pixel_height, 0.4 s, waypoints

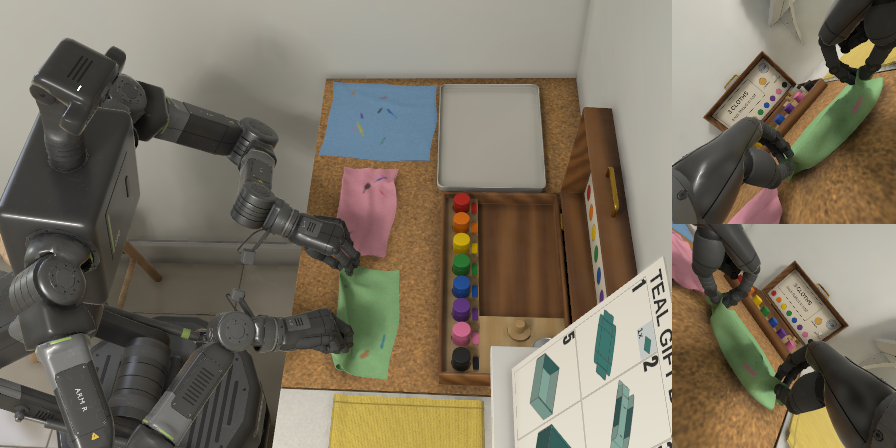R -109 1383 859, 46 89 -3, 84 -42 34, 0, tips 16 40 122, 24 55 124, 6 55 124, -10 43 56, -22 42 51. L -93 1385 1040, 45 89 -4, -82 44 37, 0, tips 16 -39 123, 23 -54 125, 6 -53 124, -10 -43 56, -22 -42 51. Base. Camera 1433, -6 77 64, 100 8 0

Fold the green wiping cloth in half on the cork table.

R328353031500501500500t500504499i499497499m501498499r500500500l501499501 L337272030500500502500t500492497i499504498m500504498r500500500l500500500 B500500500
